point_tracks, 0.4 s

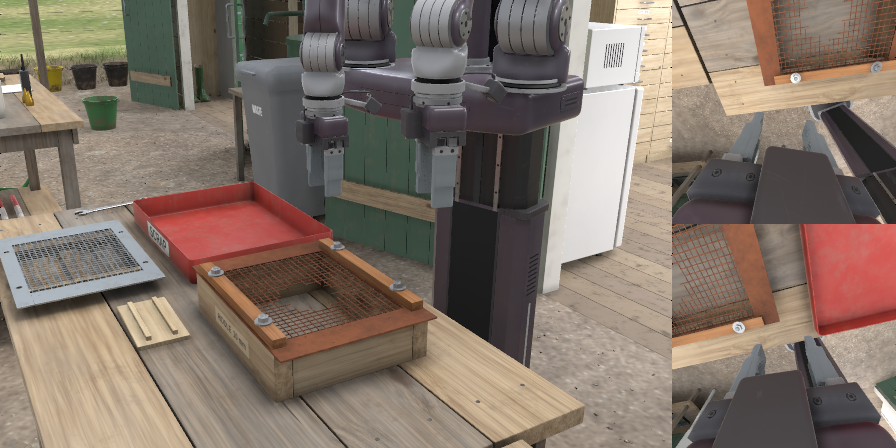R -20 -70 1238, 1 94 34, -44 -31 84, 57. L 135 -46 978, 1 94 34, -19 -33 92, 57. Base. Camera 532, 0 -94 -34
0: (322.8, 114.6, 1.197)
1: (333.3, 188.6, 1.206)
2: (314.4, 177.2, 1.271)
10: (436.4, 103.0, 0.937)
11: (424.3, 182.1, 1.013)
12: (442.1, 198.3, 0.942)
base: (0.000, 0.000, 0.000)

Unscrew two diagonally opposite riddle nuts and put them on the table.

0: (341.9, 125.3, 1.187)
1: (341.9, 198.5, 1.202)
2: (342.1, 189.5, 1.252)
10: (369.8, 141.6, 0.936)
11: (379.2, 222.4, 0.995)
12: (356.4, 232.4, 0.956)
